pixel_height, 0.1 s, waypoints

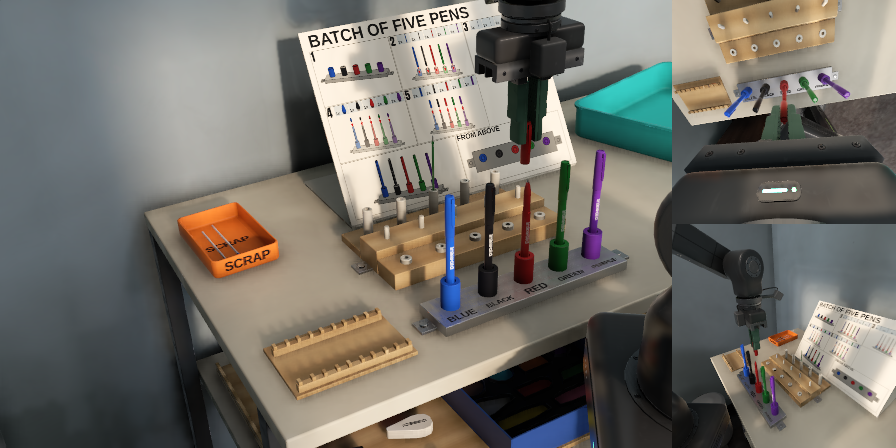R 196 338 832, 0 100 1, 93 -1 36, 10. Camera 550, -3 47 88, 100 7 0

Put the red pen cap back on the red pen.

R530136208499490501490
